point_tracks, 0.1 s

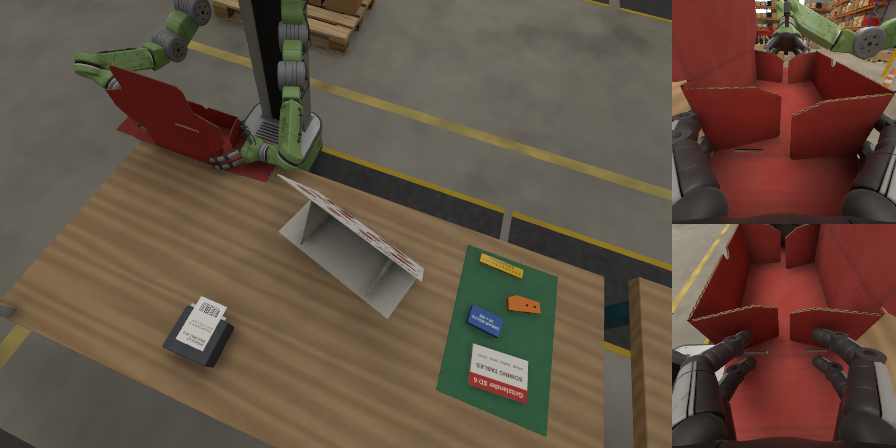R -615 -371 1140, 73 55 41, -37 82 -44, 66, tips 18 -42 147, 18 40 146, -18 43 147, -18 -43 147. L -384 -279 1113, -92 -25 30, 36 -82 43, 126, tips 19 94 131, 18 -90 137, -18 -89 137, -18 94 135. Base. Camera 1716, 4 -45 -89
0: (129.3, 95.0, 1.091)
1: (169.9, 111.0, 1.159)
2: (155.2, 127.3, 1.121)
3: (0.018, -0.042, 0.147)
4: (0.018, 0.040, 0.146)
5: (-0.018, 0.043, 0.147)
6: (-0.018, -0.043, 0.147)
10: (253.8, 149.3, 1.077)
11: (235.2, 128.5, 1.145)
12: (213.6, 158.5, 1.082)
13: (0.019, 0.094, 0.131)
14: (0.018, -0.090, 0.137)
15: (-0.018, -0.089, 0.137)
16: (-0.018, 0.094, 0.135)
base: (0.000, 0.000, 0.000)

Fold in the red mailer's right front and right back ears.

0: (135.9, 97.7, 1.088)
1: (177.9, 111.3, 1.162)
2: (160.1, 132.0, 1.115)
3: (0.019, -0.052, 0.147)
4: (0.018, 0.053, 0.147)
5: (-0.018, 0.053, 0.147)
6: (-0.018, -0.051, 0.147)
10: (252.4, 149.3, 1.079)
11: (234.3, 128.2, 1.146)
12: (212.2, 157.9, 1.083)
13: (0.018, 0.088, 0.135)
14: (0.018, -0.065, 0.148)
15: (-0.018, -0.055, 0.149)
16: (-0.018, 0.040, 0.152)
